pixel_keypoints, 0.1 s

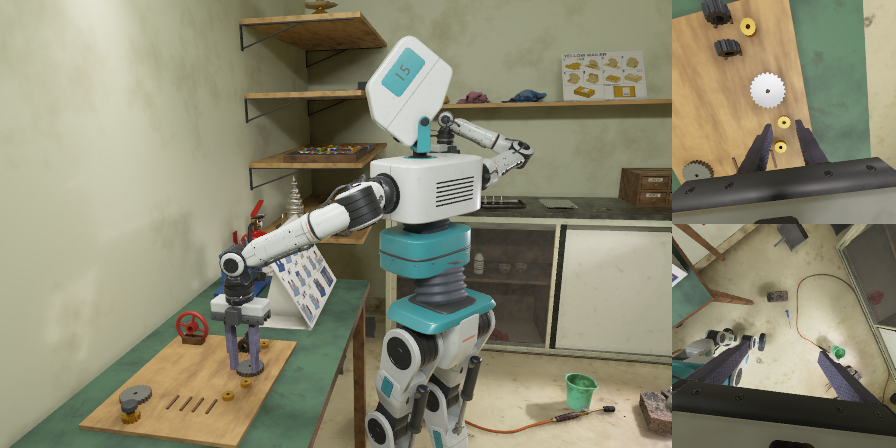R 430 -153 1894, 2 97 24, 78 -17 60, 128. L -216 333 1124, 2 97 24, 96 5 -27, 42. Base. Camera 659, -2 -97 -24

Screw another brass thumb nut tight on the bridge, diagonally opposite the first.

L405641501420713501397708501 B500500500
